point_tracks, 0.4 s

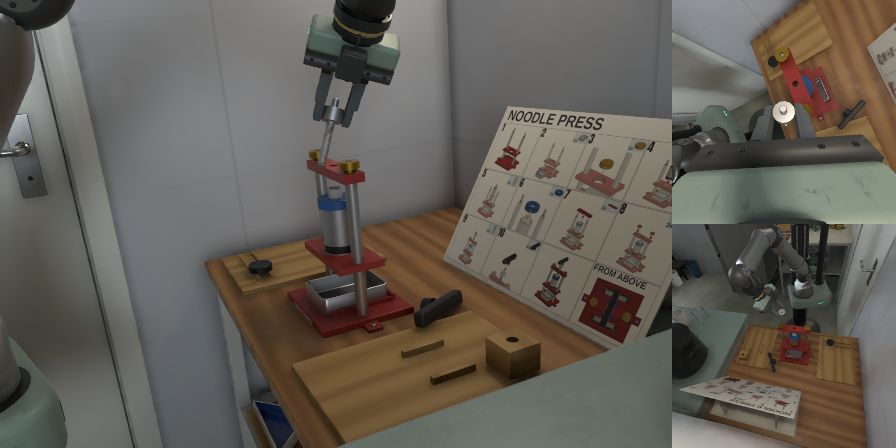R -4 -150 777, -25 68 69, 97 21 14, 29. Base. Camera 395, -10 -95 -29
0: (356.2, 31.2, 0.695)
1: (314.5, 107.9, 0.774)
2: (349.6, 116.4, 0.781)
base: (0.000, 0.000, 0.000)

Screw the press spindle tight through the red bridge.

0: (346.1, 47.1, 0.730)
1: (321.5, 111.5, 0.827)
2: (335.0, 109.8, 0.834)
